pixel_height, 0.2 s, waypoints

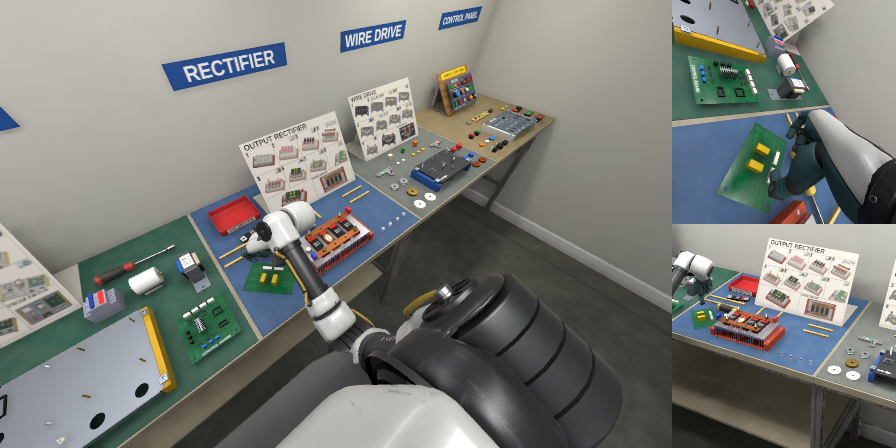R -205 606 388, -3 100 0, -99 -3 13, 35, tips 16 11 115, 16 77 110, 6 44 74, -10 41 66, -21 39 60. Base. Head -39 48. Camera 698, 0 75 67, 100 0 0

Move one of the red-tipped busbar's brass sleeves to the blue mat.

R269255109500512500486t501512491i501492498m500500500l500500500 B500500500
